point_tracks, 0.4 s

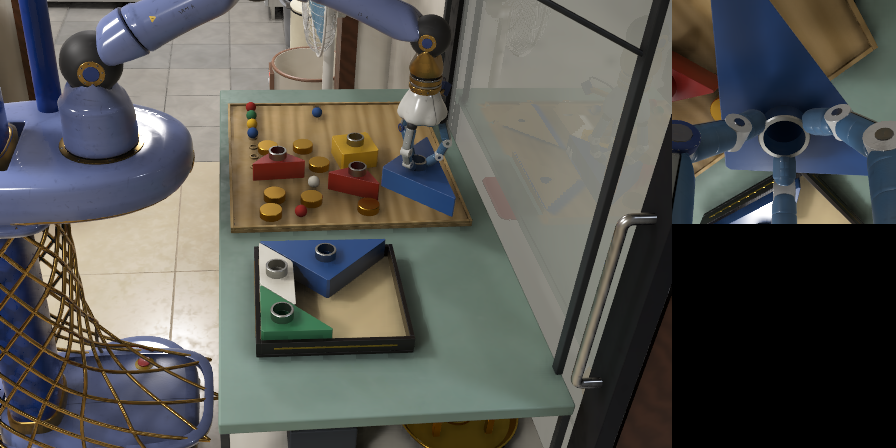R 157 -126 1608, -3 82 58, 47 53 -71, 30, tips 0 -23 145, 21 11 145, -20 12 145. Base. Camera 1796, 5 -82 -58
0: (422.2, 102.0, 1.539)
1: (409.5, 151.8, 1.626)
2: (423.4, 164.0, 1.590)
3: (0.000, -0.023, 0.145)
4: (0.021, 0.011, 0.145)
5: (-0.020, 0.012, 0.145)
base: (0.000, 0.000, 0.000)

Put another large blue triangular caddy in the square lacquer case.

0: (407.2, 125.6, 1.451)
1: (396.1, 178.7, 1.534)
2: (406.1, 188.4, 1.508)
3: (0.000, -0.002, 0.134)
4: (-0.006, -0.003, 0.129)
5: (0.008, -0.004, 0.127)
